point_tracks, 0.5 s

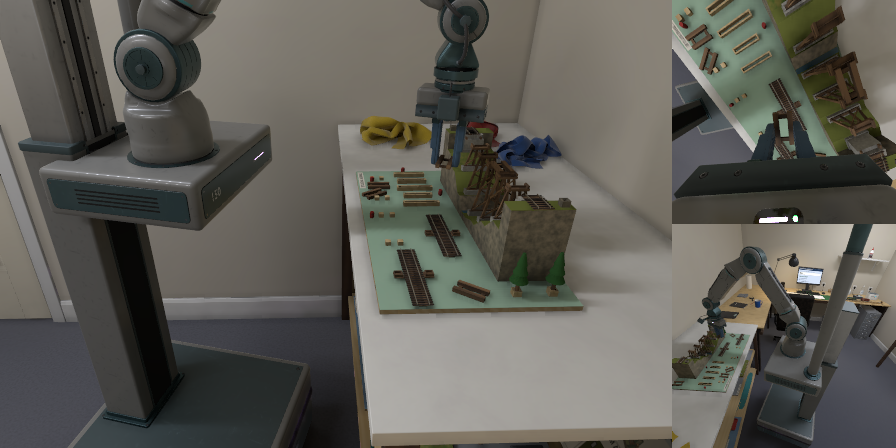R 191 -115 819, 0 88 47, 93 17 -32, 25. Base. Camera 440, 0 -88 -47
0: (453.0, 86.7, 0.763)
1: (431.9, 155.2, 0.827)
2: (457.8, 158.5, 0.812)
base: (0.000, 0.000, 0.000)

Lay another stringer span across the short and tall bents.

0: (525.5, 90.6, 0.730)
1: (500.5, 163.5, 0.786)
2: (523.7, 163.2, 0.787)
